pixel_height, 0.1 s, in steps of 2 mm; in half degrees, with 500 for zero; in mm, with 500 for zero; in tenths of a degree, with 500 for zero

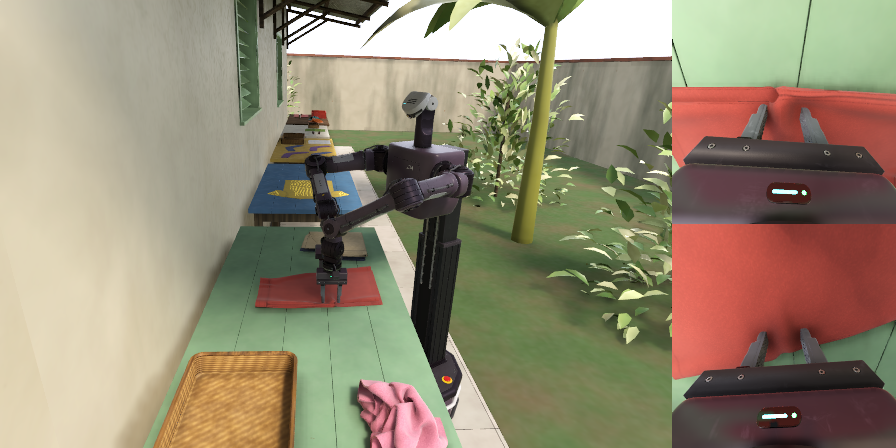R -9 807 1581, 0 100 0, -100 0 -6, 47. L 5 808 1367, -1 100 0, -100 -1 -7, 47. Base. Camera 1625, 1 35 94, 100 -3 0

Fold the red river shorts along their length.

R327272408500500500494 L330298407500500499494 B500500500
